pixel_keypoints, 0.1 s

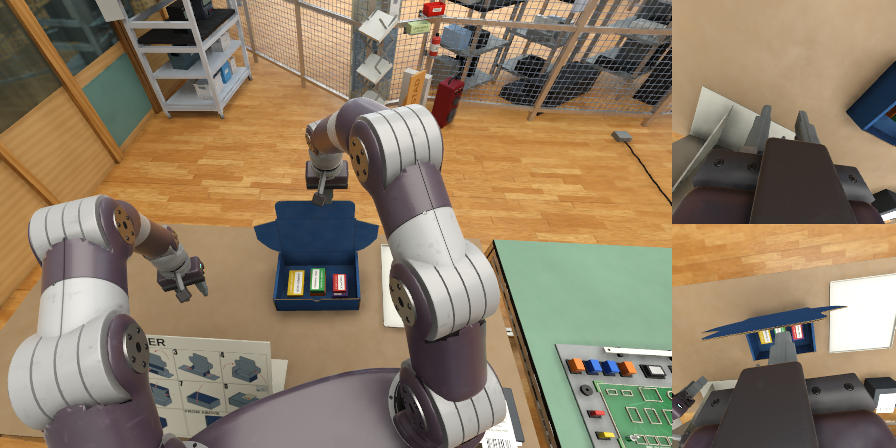R -21 -69 804, 0 45 89, 100 -1 0, 0. L -375 183 836, 1 64 77, 95 -25 20, 36. Base. Camera 917, 0 -64 -77

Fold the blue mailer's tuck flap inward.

R490405530486447527497447527 L342565501 B500500500
